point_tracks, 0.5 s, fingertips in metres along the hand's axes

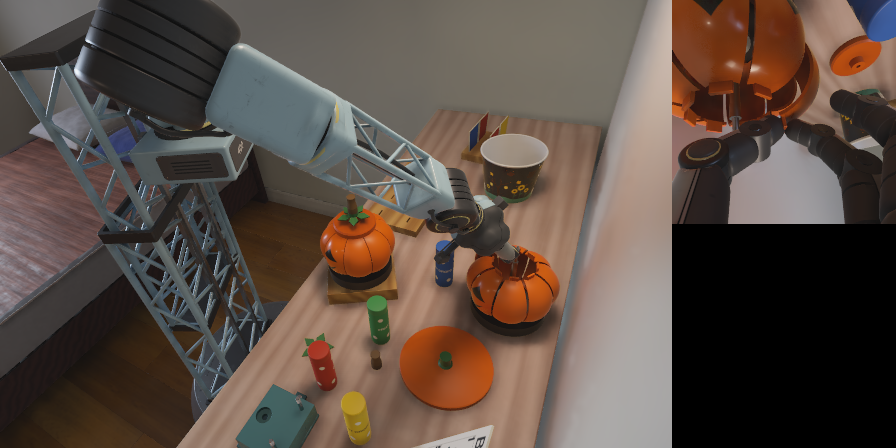R 344 37 890, 60 27 76, -43 -68 59, 0, tips 0 -12 175, 30 51 178, 0 11 175, -30 50 178. Base. Camera 818, -14 -76 -64
0: (478.6, 225.6, 0.800)
1: (501.2, 243.8, 0.884)
2: (494.9, 237.1, 0.896)
3 thumb: (0.000, -0.012, 0.175)
4 index: (0.030, 0.051, 0.178)
5 middle: (0.000, 0.011, 0.175)
6 ring: (-0.030, 0.050, 0.178)
base: (0.000, 0.000, 0.000)

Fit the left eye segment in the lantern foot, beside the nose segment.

0: (478.3, 229.0, 0.806)
1: (501.0, 246.9, 0.890)
2: (494.6, 240.0, 0.902)
3 thumb: (0.000, -0.003, 0.172)
4 index: (0.030, 0.051, 0.179)
5 middle: (0.000, -0.001, 0.169)
